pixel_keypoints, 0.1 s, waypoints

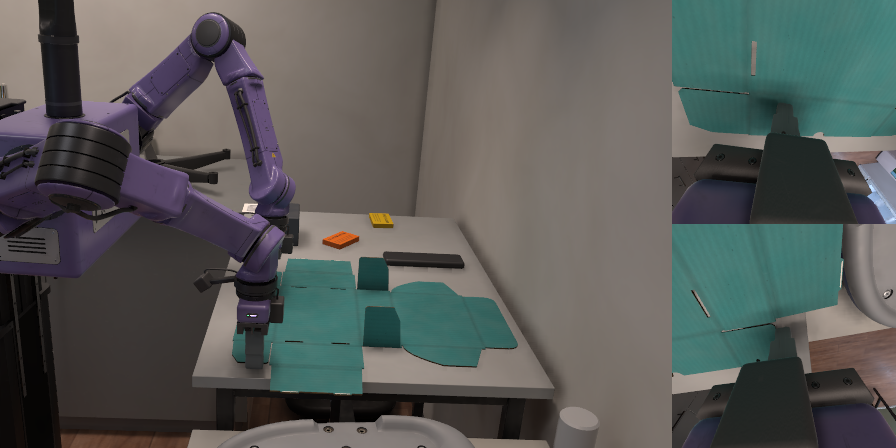R -136 228 1117, -6 94 33, 1 33 -94, 0. L -139 134 1380, -5 98 17, 2 17 -99, 0. Base. Camera 603, 6 -94 -33

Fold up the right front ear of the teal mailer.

R420579498420673498419682498 L434512501432599501433595501 B500500500
